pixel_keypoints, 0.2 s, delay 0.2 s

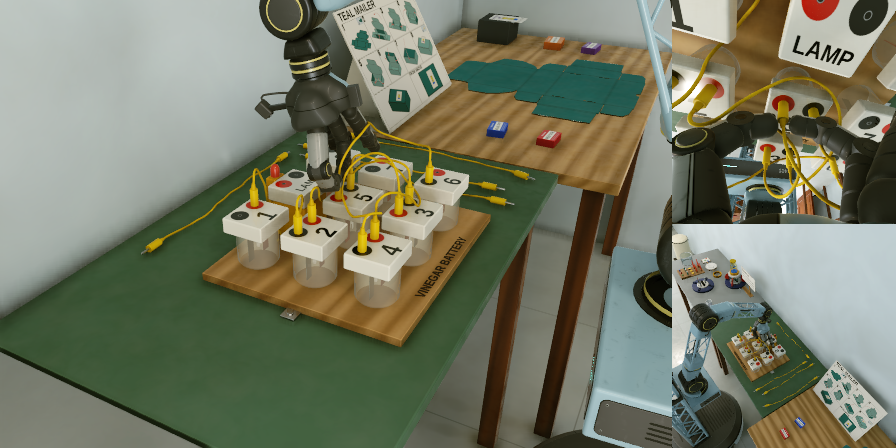R 5 -67 1066, 23 88 42, 28 -48 83, 10, tips 0 -18 156, 30 123 158, 0 15 159, -30 122 160. Base. Camera 598, 0 -87 -50

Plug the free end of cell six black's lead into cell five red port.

R485324498499439492506422503t500496501i500502499m500510502r500504497
